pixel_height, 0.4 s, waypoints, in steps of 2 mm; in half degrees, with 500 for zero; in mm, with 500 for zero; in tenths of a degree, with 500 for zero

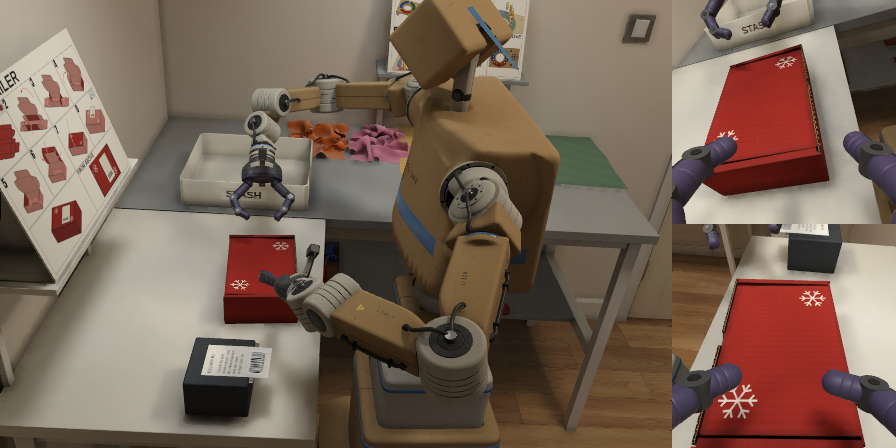R -124 744 1240, 7 56 -82, -100 1 -7, 52, tips 0 -36 135, 0 32 132. L -48 748 1023, -20 44 87, 96 27 9, 76, tips 0 51 146, 0 -42 147. Base. Camera 1680, 3 52 86, 100 -6 0

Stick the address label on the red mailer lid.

R246215470508503505489t500505495i500493498 L293287471498501520470t500486500i500519500 B500500500
